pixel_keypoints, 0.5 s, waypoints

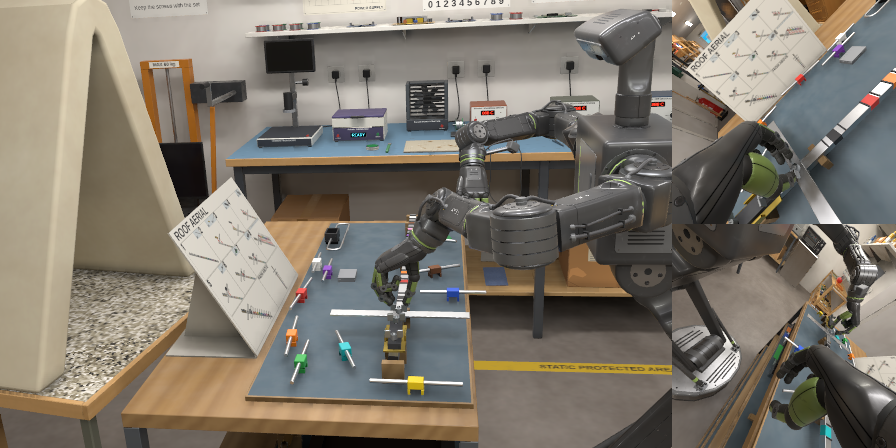R 355 -4 1744, 6 95 31, -14 31 -94, 32, tips 15 23 124, 24 71 125, 7 71 126, -10 40 66, -21 39 59. L 124 148 1411, 6 95 31, 94 5 -34, 17, tips 14 -31 125, 23 -63 126, 6 -62 125, -10 -40 67, -21 -39 60. Base. Camera 683, -5 -95 -31

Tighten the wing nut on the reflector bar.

R642426500641491502642502498t500500500i500500500m500500500r500500500l500500499 L561530502567609514557617491t500500500i500501499m500500500l500500500 B500500500
